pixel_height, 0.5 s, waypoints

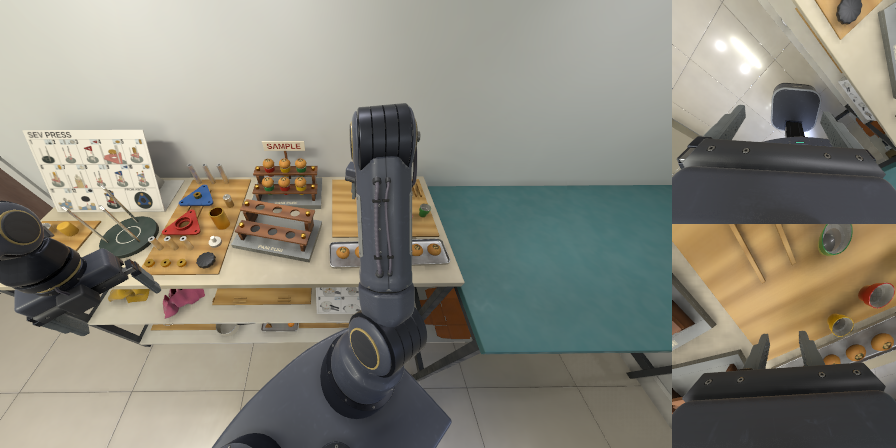R 90 571 599, 0 100 -2, 93 -1 -37, 42. L -406 437 163, 0 100 0, 75 0 66, 110. Base. Head -41 50. Camera 687, 0 77 64, 100 0 0

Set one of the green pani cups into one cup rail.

R384187099501501500511 L119305250 B500500500
